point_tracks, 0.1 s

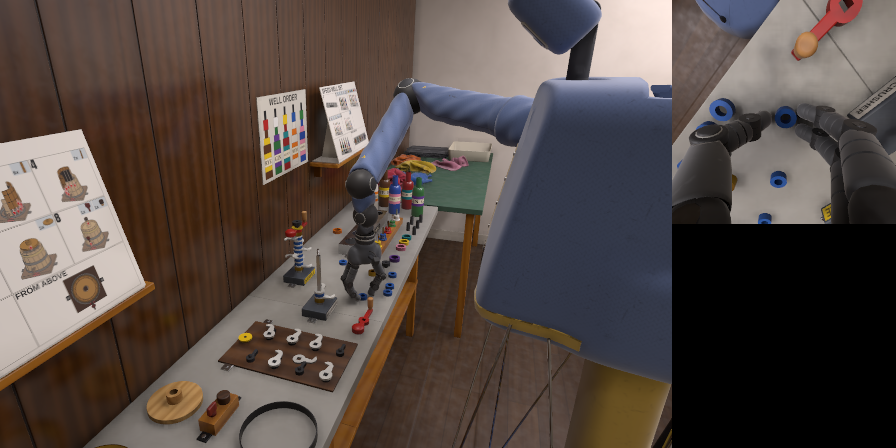R 89 219 1395, 0 93 36, -94 12 -32, 32, tips 0 -28 177, 15 26 178, -15 26 178. Base. Camera 736, -1 -93 -36
0: (363.3, 257.0, 1.352)
1: (369.8, 289.2, 1.404)
2: (355.1, 291.9, 1.387)
3: (0.000, -0.028, 0.177)
4: (0.015, 0.026, 0.178)
5: (-0.015, 0.026, 0.178)
base: (0.000, 0.000, 0.000)

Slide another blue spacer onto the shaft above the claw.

0: (363.5, 259.0, 1.354)
1: (369.9, 291.1, 1.406)
2: (355.1, 293.8, 1.389)
3: (0.000, -0.028, 0.176)
4: (0.015, 0.027, 0.178)
5: (-0.015, 0.027, 0.178)
